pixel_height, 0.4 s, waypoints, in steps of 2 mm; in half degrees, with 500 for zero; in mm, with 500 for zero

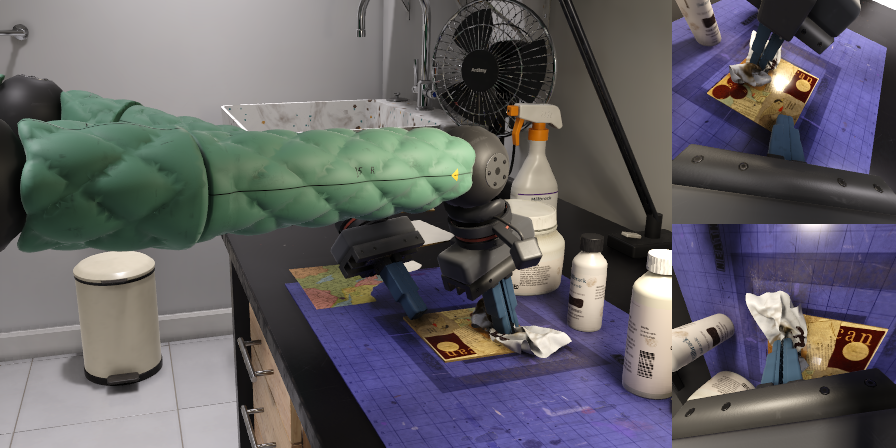R 199 362 815, 29 94 18, -78 34 -53, 2. L 97 363 863, 46 64 -62, -80 0 -59, 0. Camera 1144, 0 28 96, 100 1 0

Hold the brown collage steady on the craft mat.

R497321390500500500498 L413310388501500501500
